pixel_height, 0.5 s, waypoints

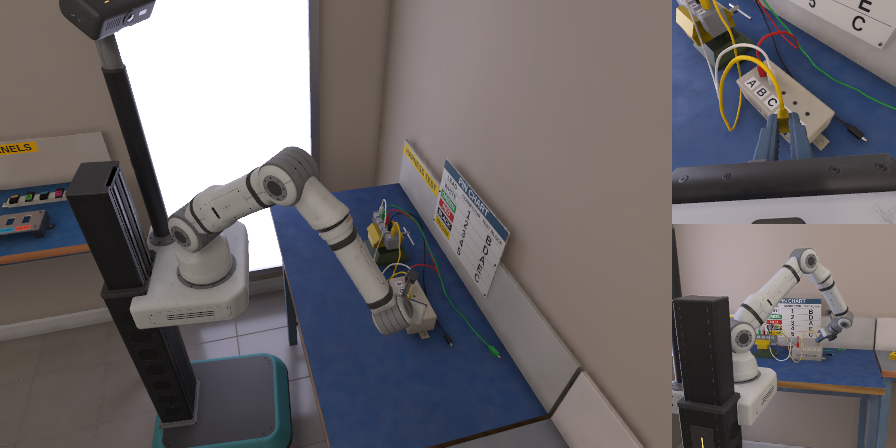R 207 923 780, 32 63 71, 91 0 -41, 10. Base. Camera 1047, 1 64 76, 100 -2 0

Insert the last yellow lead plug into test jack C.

R414288105527508487490 B500500500
